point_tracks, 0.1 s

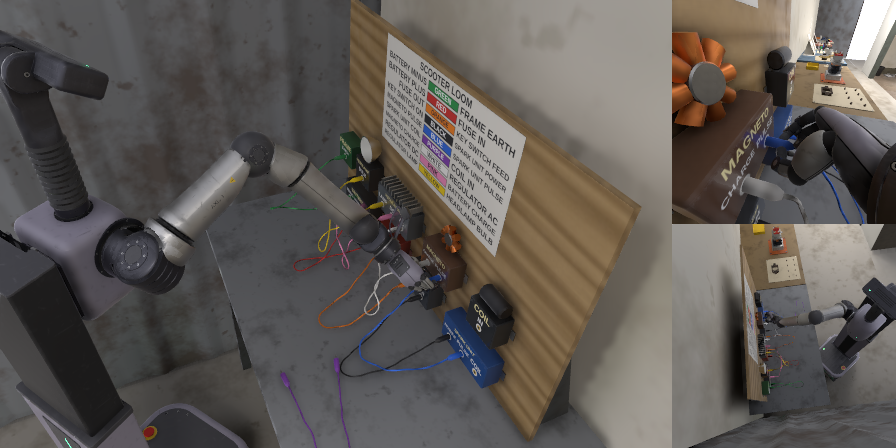R 218 130 1191, 71 40 58, 27 61 -74, 0, tips 11 29 90, 15 47 92, 5 38 53, -8 36 47. Base. Camera 1062, 0 -76 -65
0: (398.4, 262.0, 1.121)
1: (430.8, 278.0, 1.199)
2: (434.4, 284.2, 1.184)
3: (0.011, 0.029, 0.090)
4: (0.015, 0.047, 0.092)
5: (0.005, 0.038, 0.053)
6: (-0.008, 0.036, 0.047)
base: (0.000, 0.000, 0.000)

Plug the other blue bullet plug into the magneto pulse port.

0: (398.0, 262.9, 1.119)
1: (430.3, 278.7, 1.197)
2: (433.9, 284.9, 1.182)
3: (0.019, 0.053, 0.073)
4: (0.021, 0.023, 0.072)
